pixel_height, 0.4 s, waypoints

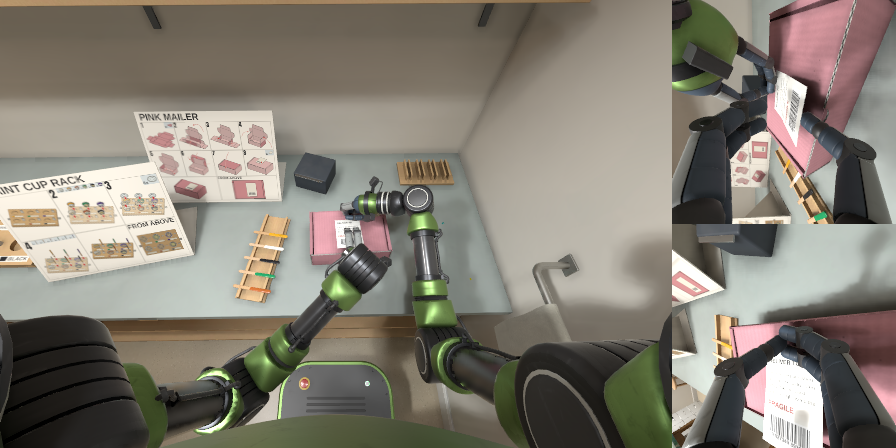R 37 710 482, -49 81 32, 86 50 4, 0, tips 0 -5 144, 12 3 146, -12 3 144. L 42 682 365, -5 53 85, 3 85 -53, 36, tips 0 26 145, 12 -26 146, -12 -27 147. Base. Head 0 58. Camera 800, 0 85 53, 100 0 0

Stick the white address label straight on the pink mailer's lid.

R347209106500499500500t500502499i500498499m500503501 L350240119500500500501t500501500i500500500m500500500 B500500500
